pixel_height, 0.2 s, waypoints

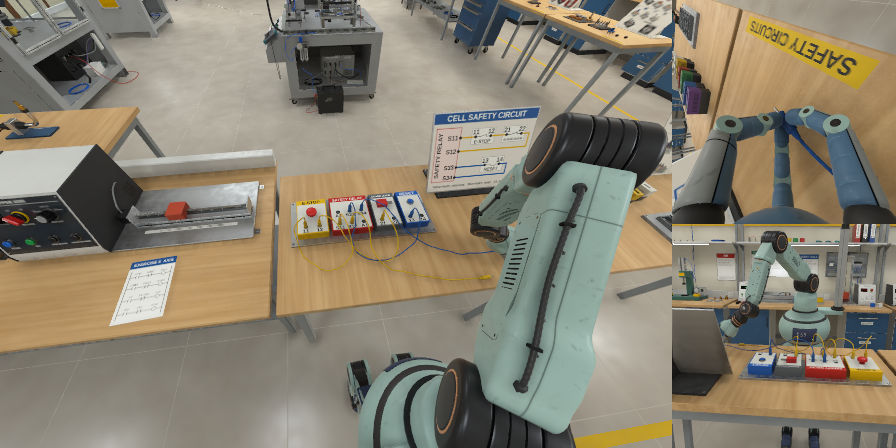R 608 675 380, 74 67 3, -67 74 -2, 8, tips 0 -11 143, 12 4 143, -12 3 143. Base. Camera 716, 0 81 58, 100 0 0

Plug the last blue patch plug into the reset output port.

R513247046500500500492t500500500i493499496m508499497 B500500500
